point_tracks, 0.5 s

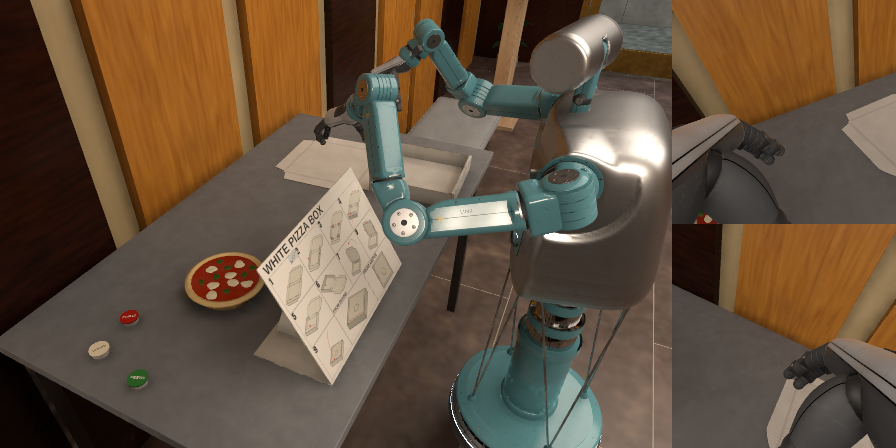R 121 -335 1419, -13 96 24, -90 -22 37, 96, tips 15 -12 123, 22 105 124, 4 106 126. L 25 -206 1243, 18 52 84, 93 18 -31, 96, tips 16 12 123, 21 -105 125, 4 -106 125. Base. Camera 885, -2 -81 -59
0: (384.7, 59.2, 1.390)
1: (397.7, 106.3, 1.397)
2: (359.1, 101.0, 1.440)
3: (0.015, -0.012, 0.123)
4: (0.022, 0.105, 0.124)
5: (0.004, 0.106, 0.126)
10: (336.7, 104.4, 1.142)
11: (367.8, 142.2, 1.225)
12: (323.4, 136.3, 1.261)
13: (0.016, 0.012, 0.123)
14: (0.021, -0.105, 0.125)
15: (0.004, -0.106, 0.125)
base: (0.000, 0.000, 0.000)

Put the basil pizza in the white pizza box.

0: (384.7, 59.2, 1.389)
1: (397.7, 106.3, 1.397)
2: (359.1, 101.0, 1.440)
10: (336.7, 104.6, 1.142)
11: (367.8, 142.4, 1.225)
12: (323.5, 136.4, 1.261)
14: (0.021, -0.106, 0.123)
base: (0.085, 0.131, 0.042)
